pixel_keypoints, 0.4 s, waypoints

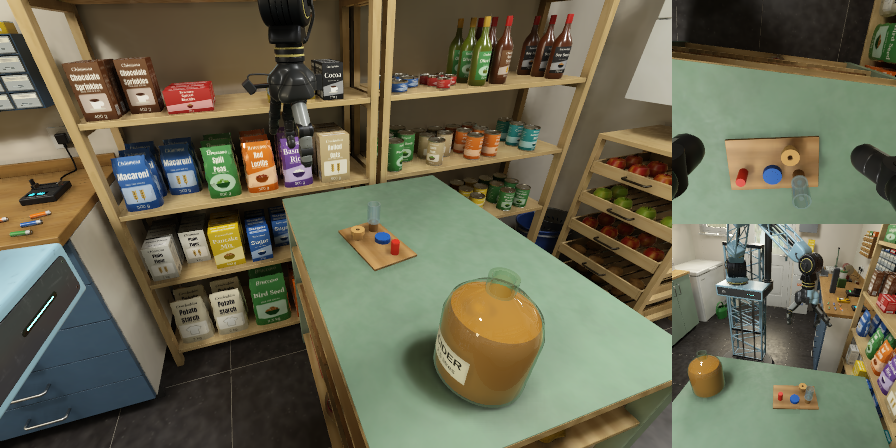R -89 -179 740, 2 85 52, -36 -48 80, 107, tips 0 -70 176, 30 125 157, 0 60 178, -30 125 157. Camera 550, -3 -86 -52

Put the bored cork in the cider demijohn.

R486345591497427609481407564t500513500i500500500m500481500r500500500
